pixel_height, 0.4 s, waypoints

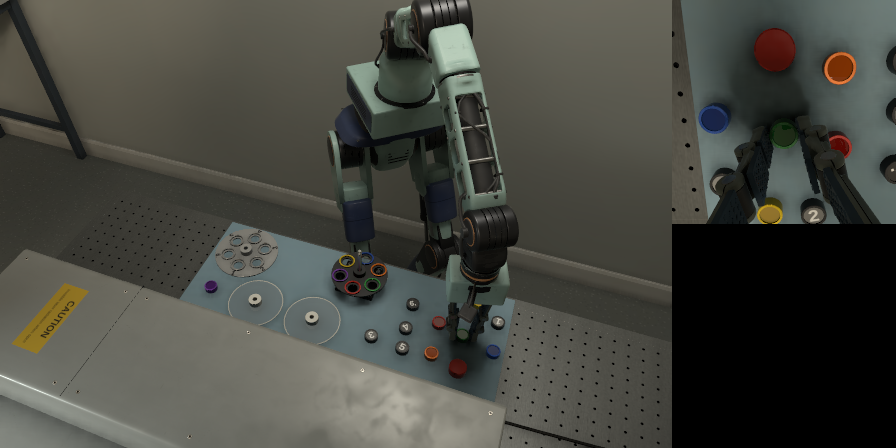R 217 914 577, 0 100 0, -100 0 10, 26. Camera 941, -2 73 68, 100 2 0

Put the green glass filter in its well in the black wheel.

R463329027500500500488
